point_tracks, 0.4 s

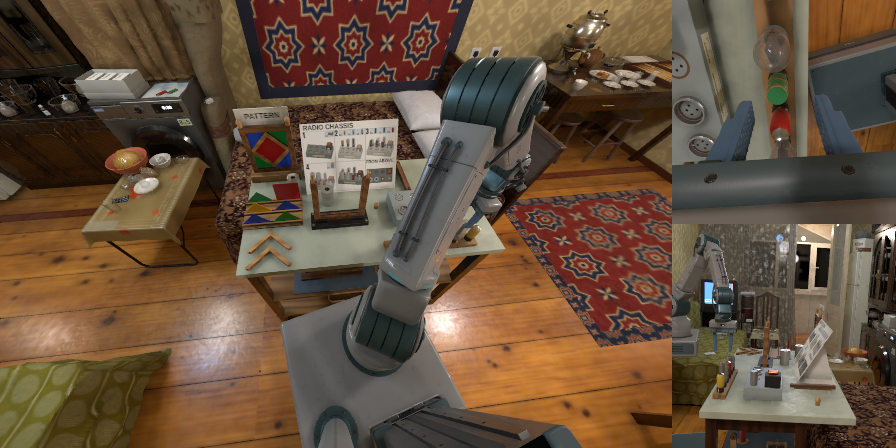R 426 -21 742, -3 60 80, 14 80 -59, 51. Base. Camera 767, 0 -59 -81
0: (484.1, 190.7, 0.646)
1: (458.7, 208.4, 0.763)
2: (469.0, 225.1, 0.721)
base: (0.000, 0.000, 0.000)

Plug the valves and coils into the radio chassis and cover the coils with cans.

0: (481.3, 190.3, 0.654)
1: (456.8, 207.6, 0.772)
2: (468.5, 223.9, 0.731)
